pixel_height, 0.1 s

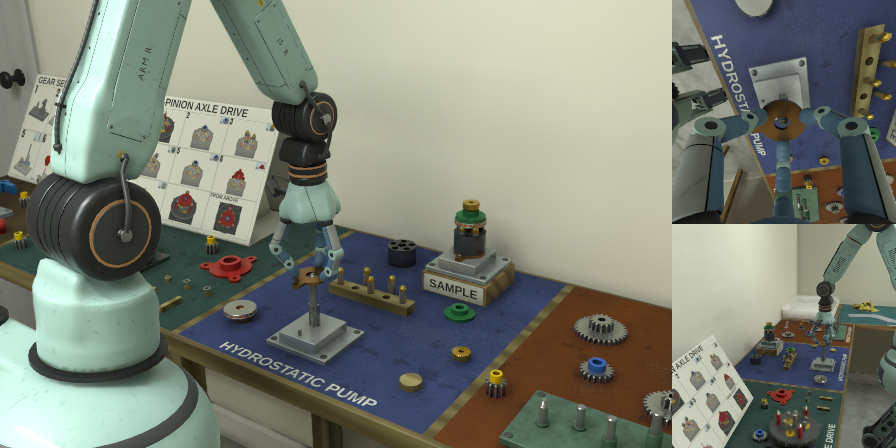R -53 522 1095, 1 100 0, 97 -1 23, 43, tips 0 -30 146, 26 14 146, -25 14 146. Base. Camera 657, -1 38 93, 100 3 0

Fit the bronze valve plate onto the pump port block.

R313276117500500500485t500510496i485492493m514492494 B500500500
